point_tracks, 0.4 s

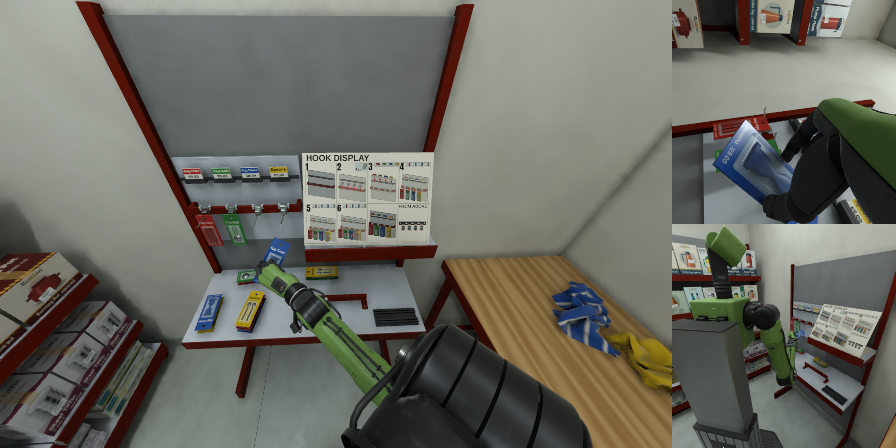R -204 134 704, -29 -29 91, -80 -44 -40, 25, tips 15 19 124, 15 74 125, 6 45 63, -10 43 56. Base. Head -44 38. Camera 856, 0 -79 -62
0: (271.2, 286.6, 0.594)
1: (276.5, 268.4, 0.713)
2: (263.2, 263.1, 0.695)
3: (0.015, 0.019, 0.124)
4: (0.015, 0.074, 0.125)
5: (0.006, 0.045, 0.063)
6: (-0.010, 0.043, 0.056)
base: (0.000, 0.000, 0.000)
head: (-0.775, 0.664)

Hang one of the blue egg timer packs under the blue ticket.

0: (272.3, 290.2, 0.605)
1: (275.2, 270.8, 0.720)
2: (266.6, 267.4, 0.708)
3: (0.016, 0.029, 0.123)
4: (0.016, 0.063, 0.124)
head: (-0.774, 0.665)
